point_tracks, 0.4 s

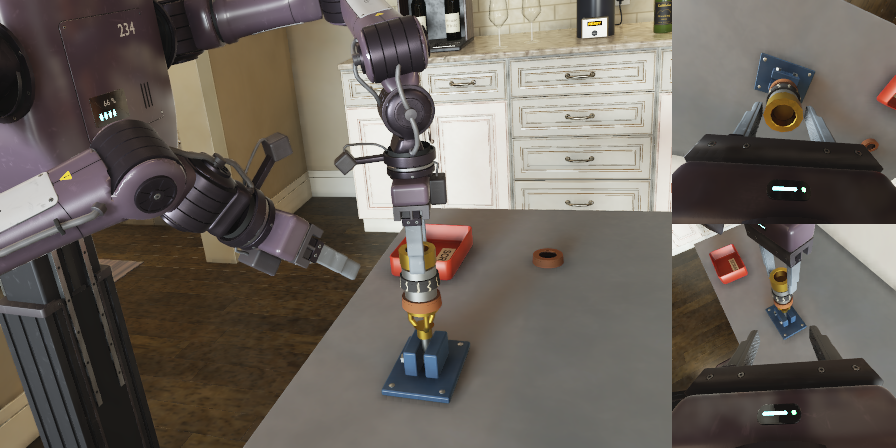R -11 45 818, 64 37 67, 65 19 -73, 72. L 115 42 932, 13 92 36, 16 -38 91, 61. Base. Camera 582, -13 -92 -36
0: (255.3, 223.2, 0.738)
1: (302.6, 251.1, 0.852)
2: (350.8, 268.4, 0.785)
10: (410.1, 171.7, 0.888)
11: (418.6, 241.5, 0.969)
12: (416.0, 265.8, 0.895)
base: (0.000, 0.000, 0.000)

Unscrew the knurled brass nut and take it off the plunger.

0: (255.4, 223.1, 0.738)
1: (302.6, 250.9, 0.852)
2: (350.8, 268.2, 0.785)
10: (410.2, 171.7, 0.888)
11: (427.0, 241.5, 0.964)
12: (407.0, 265.6, 0.898)
